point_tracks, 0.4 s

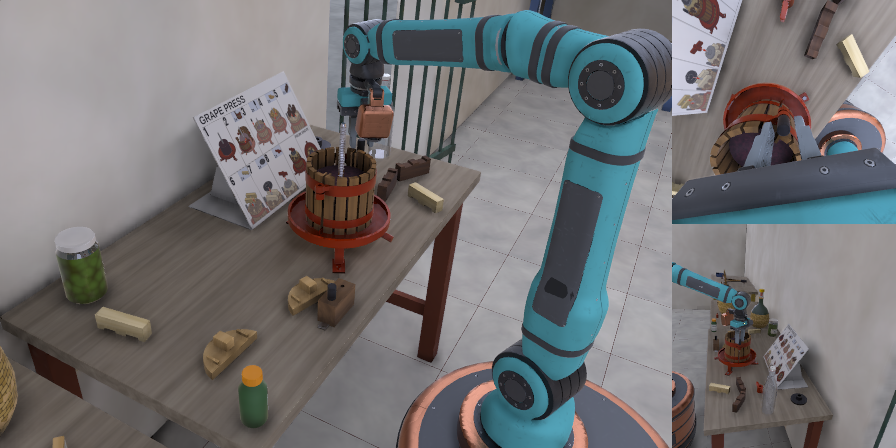R 57 -186 1427, -4 84 55, 98 -9 20, 30. Camera 837, 4 -84 -55
0: (363.9, 89.3, 1.361)
1: (349.9, 140.8, 1.422)
2: (371.2, 139.5, 1.431)

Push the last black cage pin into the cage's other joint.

0: (367.6, 76.5, 1.332)
1: (353.1, 129.6, 1.393)
2: (374.9, 128.3, 1.403)
